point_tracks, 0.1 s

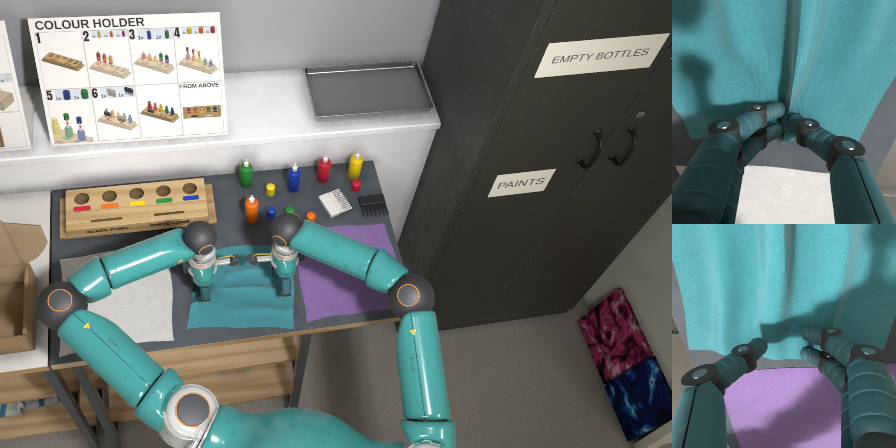R -130 137 1696, -12 53 84, -20 -84 51, 32, tips 0 -25 146, 12 24 147, -12 24 147. L -311 155 1676, -11 54 83, 20 84 -51, 0, tips 0 10 147, 12 -8 148, -12 -7 148. Base. Camera 1526, 11 -55 -83
0: (283.5, 255.4, 1.595)
1: (282.6, 289.7, 1.683)
2: (279.1, 270.7, 1.709)
3: (0.000, -0.025, 0.146)
4: (0.012, 0.024, 0.147)
5: (-0.012, 0.024, 0.147)
10: (201.4, 263.6, 1.576)
11: (204.1, 292.2, 1.671)
12: (203.3, 284.8, 1.681)
13: (0.000, 0.010, 0.147)
14: (0.012, -0.008, 0.148)
15: (-0.012, -0.007, 0.148)
base: (0.000, 0.000, 0.000)

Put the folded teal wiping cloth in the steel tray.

0: (283.6, 255.3, 1.595)
1: (282.6, 289.7, 1.683)
2: (279.2, 270.7, 1.709)
10: (201.3, 263.2, 1.575)
11: (204.1, 291.9, 1.670)
12: (203.2, 284.4, 1.680)
13: (0.000, 0.002, 0.144)
14: (0.012, -0.002, 0.145)
15: (-0.012, 0.000, 0.145)
